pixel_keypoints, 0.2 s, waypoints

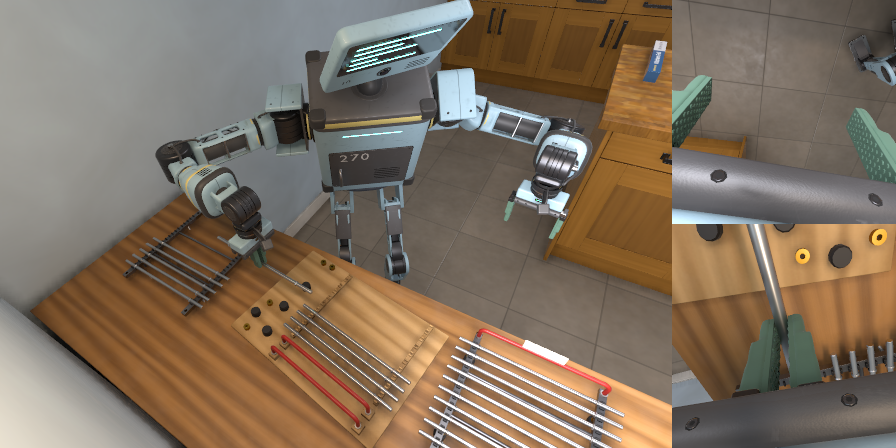R -209 102 1037, 7 70 71, -59 60 -54, 9. L 530 1 1029, 7 69 72, -79 -39 46, 110. Base. Camera 1754, -8 -70 -71

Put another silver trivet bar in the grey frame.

R395496528408537524404544529 L705450501667486500716514501 B500500500
